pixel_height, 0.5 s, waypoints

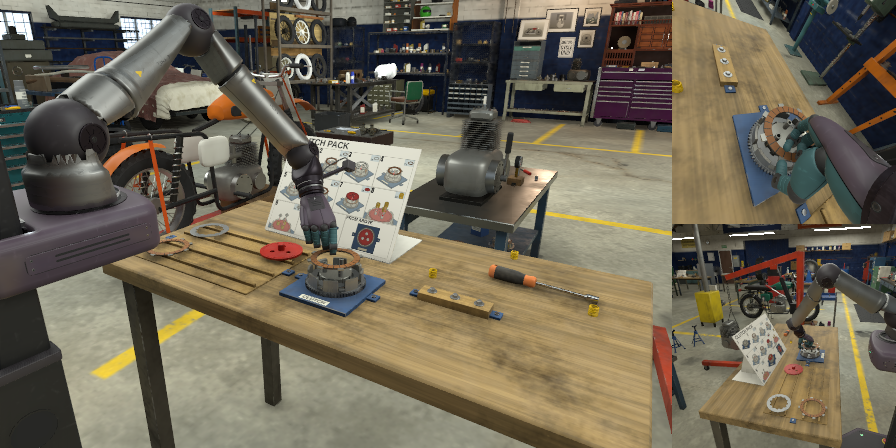R -14 427 983, 13 99 5, 21 2 -98, 7, tips 18 31 107, 18 61 108, 6 45 62, -10 43 56, -22 42 51. Base. Camera 489, 0 34 94, 100 0 0

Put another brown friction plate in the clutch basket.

R329254055500500500493t501506497i501493496m500500501r500500500l500499501 B500500500
